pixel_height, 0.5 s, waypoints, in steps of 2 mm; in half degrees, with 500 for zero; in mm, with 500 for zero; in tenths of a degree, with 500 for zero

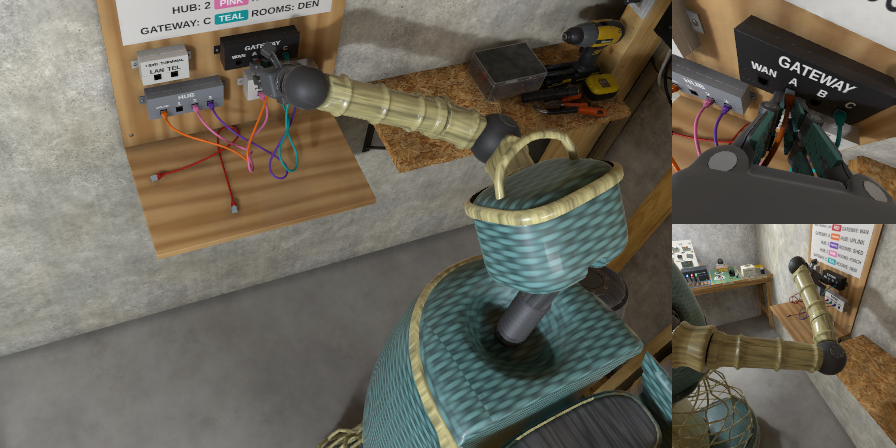R -27 1121 1154, -40 57 72, 87 0 48, 12. Base. Camera 2260, 10 82 56, 99 -12 0

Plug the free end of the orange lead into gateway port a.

R258072567511511505488 B500500500
